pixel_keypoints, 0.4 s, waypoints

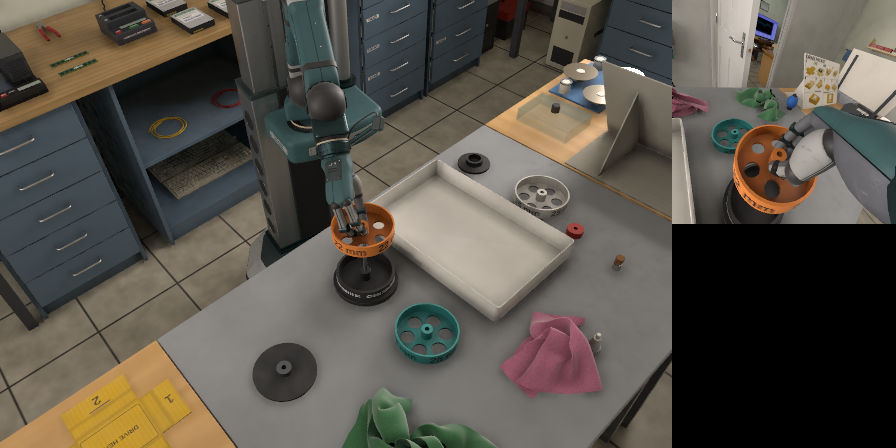R 48 2 1067, 40 75 52, -26 64 -72, 14, tips 15 31 124, 21 61 125, 4 58 125. Base. Camera 930, -7 -70 -71

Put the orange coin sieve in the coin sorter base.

R500427505526497500523508509t501512496i500493498m500496498
